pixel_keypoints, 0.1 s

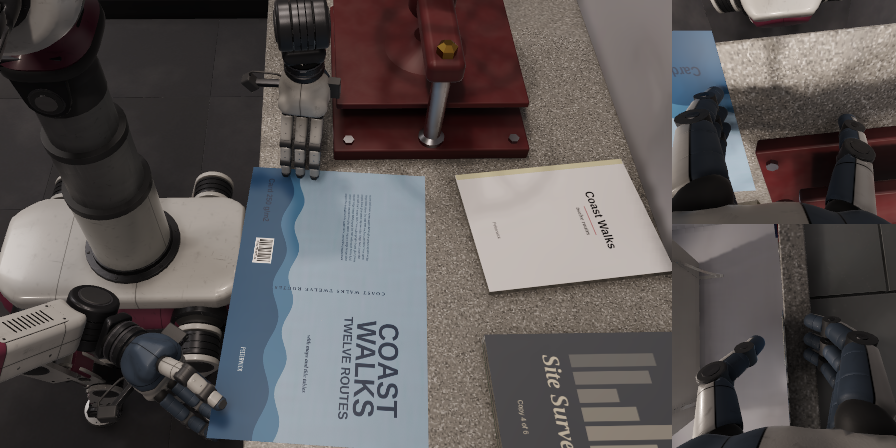R -152 239 875, 83 46 -31, -1 57 82, 45, tips 0 -32 145, 23 31 146, 0 31 146, -23 31 146. L -46 -149 1124, 0 53 85, 15 -84 52, 126, tips 0 76 145, 23 -74 146, 0 -74 146, -23 -74 146. Camera 856, 1 -57 -82

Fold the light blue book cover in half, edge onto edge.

R314702500379759498387788502t500500500i500500500m500500500r500500500 L468292501478317501464419504t500500500i500503502m500500501r500500501
